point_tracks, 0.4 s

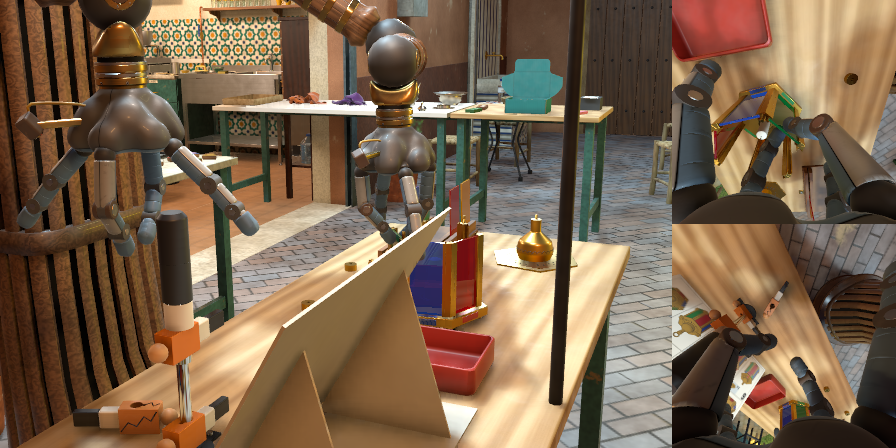R -245 14 928, 2 97 24, 20 -24 95, 35, tips 0 -27 179, 146 0 157, 0 27 179, -146 0 158. L 102 16 1265, 4 97 24, -98 9 -18, 2, tips 0 11 178, 116 0 177, 0 -11 178, -116 0 177. Base. Camera 474, -2 -97 -24
0: (126.4, 137.2, 0.899)
1: (124.5, 240.7, 0.902)
2: (144.5, 229.3, 0.954)
3: (0.000, -0.027, 0.179)
4: (0.146, 0.000, 0.157)
5: (0.000, 0.027, 0.179)
6: (-0.146, 0.000, 0.158)
10: (394.5, 161.5, 1.237)
11: (389.8, 233.2, 1.263)
12: (402.7, 232.0, 1.267)
13: (0.000, 0.011, 0.178)
14: (0.116, 0.000, 0.177)
15: (0.000, -0.011, 0.178)
16: (-0.116, 0.000, 0.177)
base: (0.000, 0.000, 0.000)

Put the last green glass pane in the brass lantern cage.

0: (126.2, 137.0, 0.899)
1: (124.4, 240.5, 0.902)
2: (144.3, 229.1, 0.954)
4: (0.146, 0.000, 0.158)
5: (0.000, 0.027, 0.178)
6: (-0.146, 0.000, 0.157)
10: (397.5, 129.8, 1.257)
11: (387.5, 201.4, 1.282)
12: (410.6, 199.7, 1.288)
13: (0.000, 0.020, 0.178)
14: (0.135, 0.000, 0.166)
15: (0.000, -0.020, 0.178)
16: (-0.137, 0.000, 0.165)
